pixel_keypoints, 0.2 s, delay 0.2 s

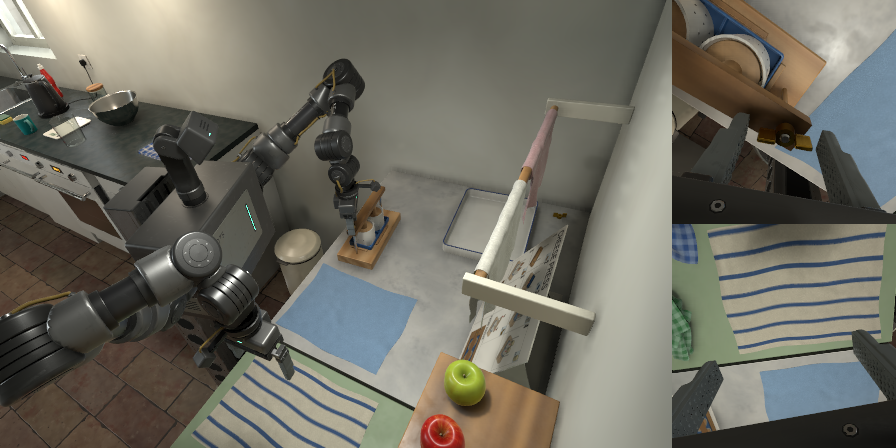R -141 266 787, 15 74 66, -88 -20 42, 110. L 52 1 1288, 14 74 66, -11 67 -73, 58. Base. Camera 1026, -14 -74 -66

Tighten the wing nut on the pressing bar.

R409650500 L511454500514509504516489497 B500500500
